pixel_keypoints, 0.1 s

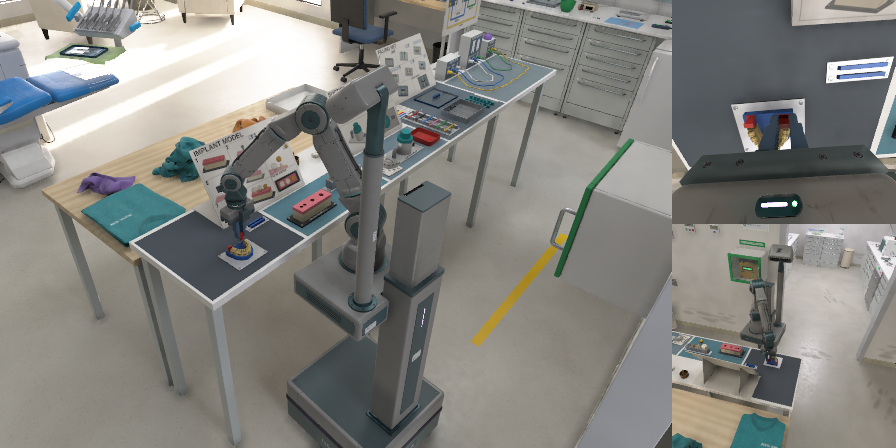R -330 32 1812, -2 80 60, 64 -45 62, 14. Base. Camera 1179, 3 -80 -60

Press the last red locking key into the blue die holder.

R401471502402515504407511499 B500500500
